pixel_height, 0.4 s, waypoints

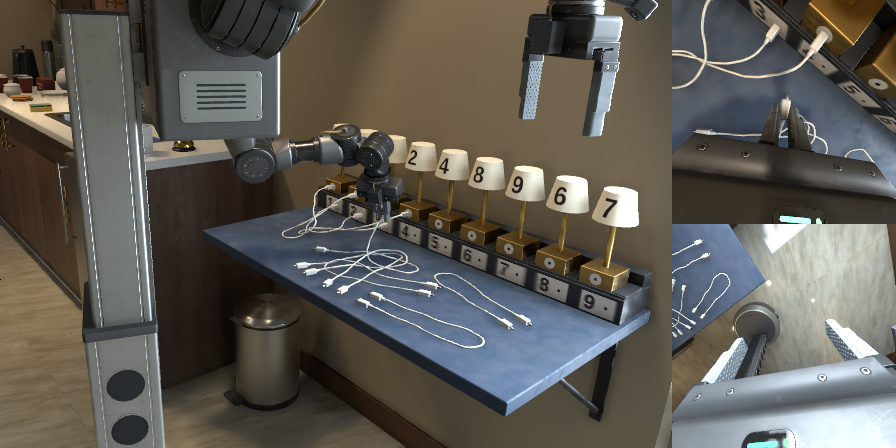R 281 112 752, 0 100 0, 35 0 -94, 110. L 141 501 1510, 17 92 36, 91 0 -42, 12. Base. Camera 604, 1 33 94, 100 -3 0

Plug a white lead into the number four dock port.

R557116492 L394210113504536497488
